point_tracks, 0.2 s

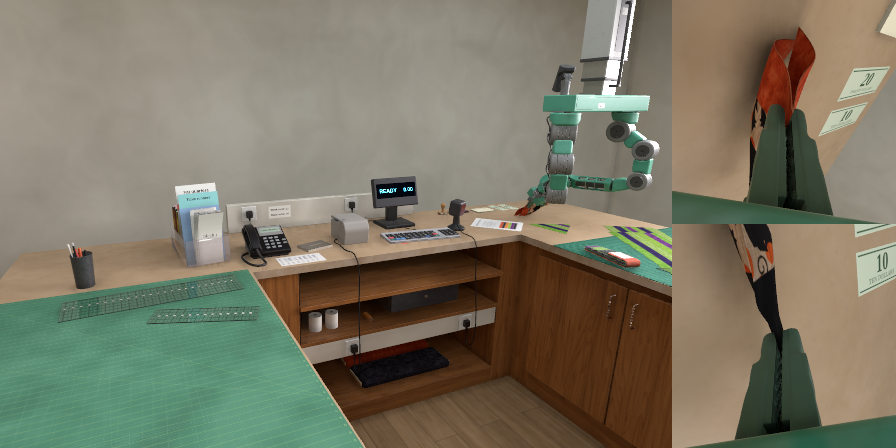R 1325 -116 2879, -35 60 72, -32 -79 51, 2. L 1220 -105 2832, -19 59 79, -33 -79 51, 2. Base. Camera 688, 0 -97 -26
0: (551.9, 193.1, 2.793)
1: (540.0, 206.5, 2.873)
2: (538.1, 203.9, 2.884)
10: (536.2, 194.6, 2.738)
11: (524.9, 205.3, 2.838)
12: (526.8, 207.9, 2.827)
base: (0.000, 0.000, 0.000)

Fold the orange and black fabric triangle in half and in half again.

0: (555.4, 198.8, 2.773)
1: (542.9, 211.5, 2.857)
2: (541.2, 209.0, 2.867)
10: (539.7, 200.7, 2.718)
11: (528.1, 210.8, 2.820)
12: (529.8, 213.3, 2.810)
